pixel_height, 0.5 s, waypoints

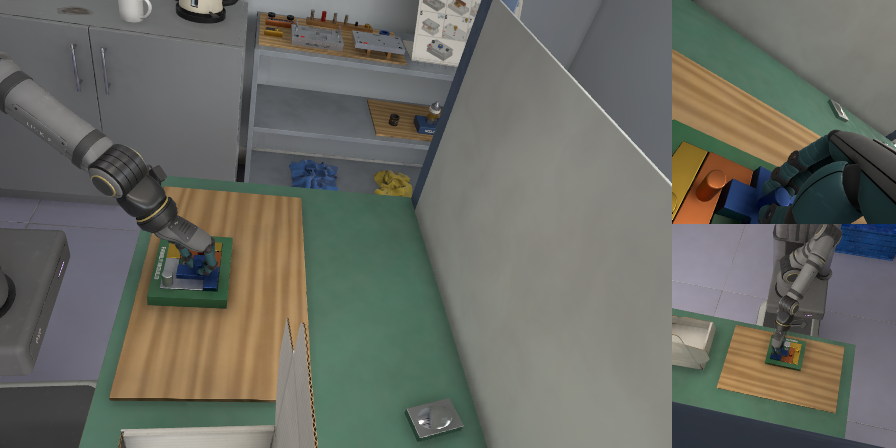R -121 677 624, 6 99 10, 96 -3 -29, 8, tips 13 27 104, 21 46 106, 5 48 105. Camera 739, 12 65 75, 98 -18 0

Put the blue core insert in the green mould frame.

R197267051493500500492t502513496i498492497m500494497
